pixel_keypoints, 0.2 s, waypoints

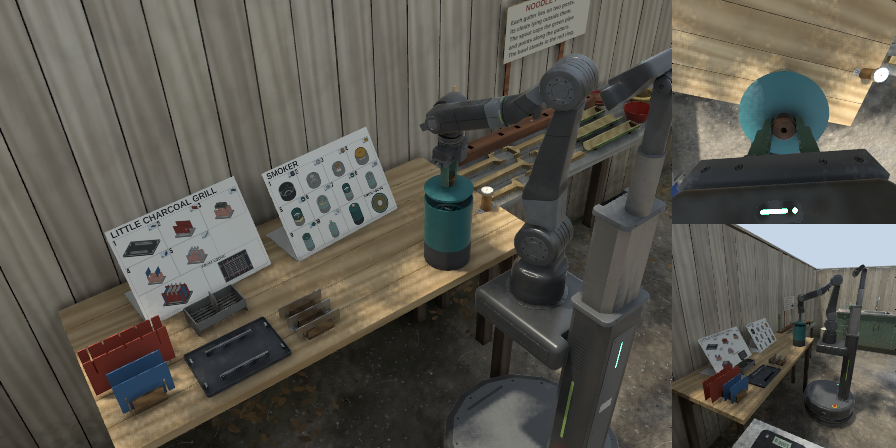R 324 -129 1870, 8 80 60, 64 -50 58, 32. Base. Camera 1331, -8 -80 -60

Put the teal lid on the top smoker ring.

R612378501609435506613430496 B500500500
